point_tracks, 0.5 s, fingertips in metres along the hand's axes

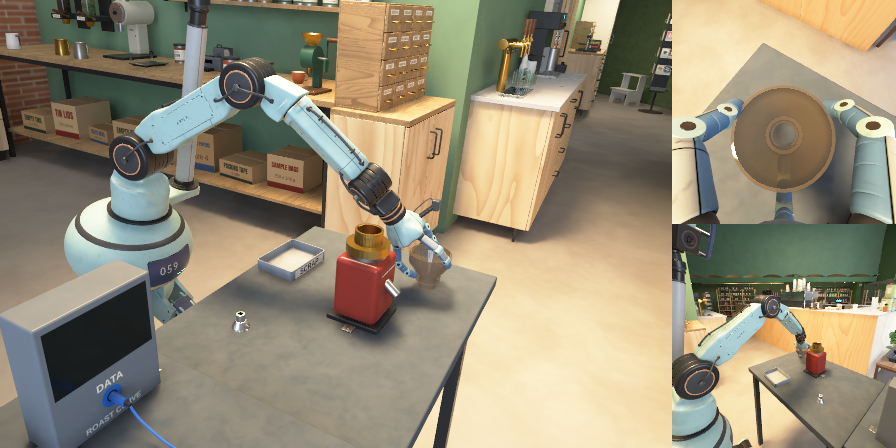R 227 87 1207, 61 69 39, -31 66 -68, 92, tips 0 -57 147, 47 26 147, -44 26 147. Base. Camera 626, 5 -91 -40
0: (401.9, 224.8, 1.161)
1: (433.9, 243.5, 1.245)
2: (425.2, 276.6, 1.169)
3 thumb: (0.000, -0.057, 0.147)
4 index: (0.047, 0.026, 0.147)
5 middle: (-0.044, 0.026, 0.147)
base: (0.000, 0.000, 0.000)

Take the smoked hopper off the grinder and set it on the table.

0: (401.9, 224.7, 1.160)
1: (434.8, 239.8, 1.254)
2: (424.1, 280.7, 1.160)
3 thumb: (0.000, -0.070, 0.147)
4 index: (0.059, 0.034, 0.147)
5 middle: (-0.059, 0.034, 0.147)
